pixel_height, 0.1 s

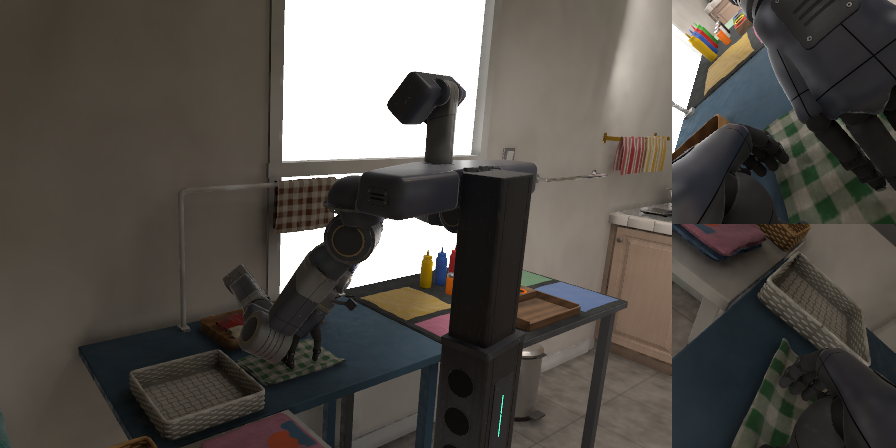R -62 671 1329, -1 100 -1, -80 -2 -60, 62, tips 15 8 124, 21 85 125, 4 85 125, -13 86 122, -28 88 110. L -137 672 1427, 2 100 1, -79 2 -61, 63, tips 15 -8 124, 21 -85 125, 4 -86 125, -13 -86 122, -28 -88 109. Base. Camera 706, 1 22 98, 100 -4 0

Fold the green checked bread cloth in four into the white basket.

R302363023500500500501t500500500i500500500m500500500r500500500l500499500 L278346022500500500501t500500500i500500500m500500500r500500500l500501500 B500500500
